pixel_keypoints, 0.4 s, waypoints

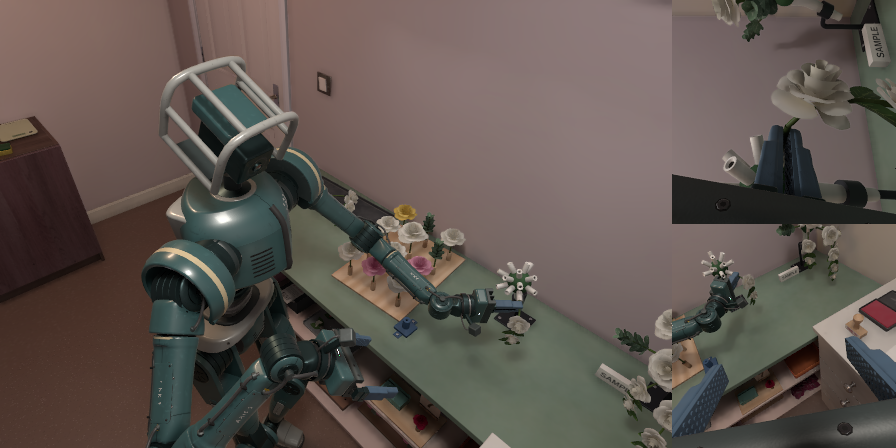R 77 269 854, 80 24 56, 34 58 -74, 110. L 495 226 1229, 100 0 -4, 3 64 77, 4. Base. Camera 1147, 2 -79 -61

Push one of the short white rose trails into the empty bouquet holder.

R488702500 L635621501676627506680615496 B500500500
